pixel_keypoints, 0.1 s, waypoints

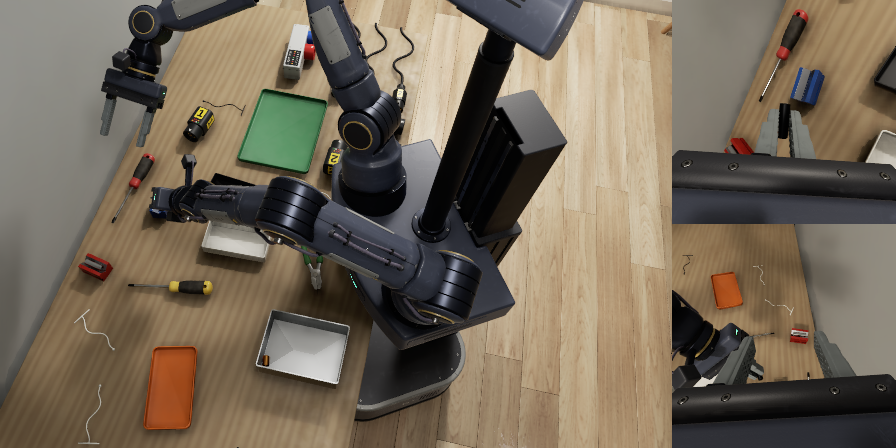R -432 -180 1148, -31 93 18, -95 -31 -6, 64. L -402 -52 1317, -59 -3 81, 80 13 59, 11. Base. Camera 1290, 4 -48 -88

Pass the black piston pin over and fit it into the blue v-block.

R303280500308376500268357500 L346452523329456518321452522 B500500500
